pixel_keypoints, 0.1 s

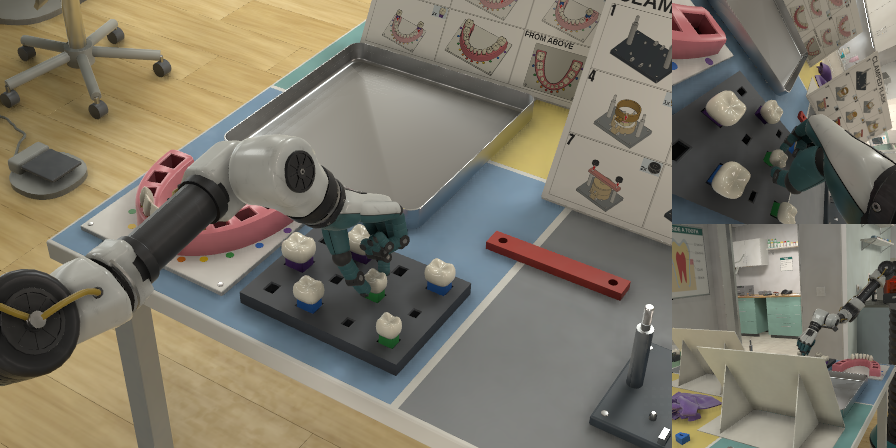R 44 60 1299, 30 86 41, 57 -51 65, 15, tips 15 25 124, 15 67 125, 7 44 74, -10 40 66, -21 39 59. Base. Camera 884, -2 -80 -60

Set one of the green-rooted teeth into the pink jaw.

R506444501529587503543567500t500501500i500499500m499500500r500500500l500500500 B500500500
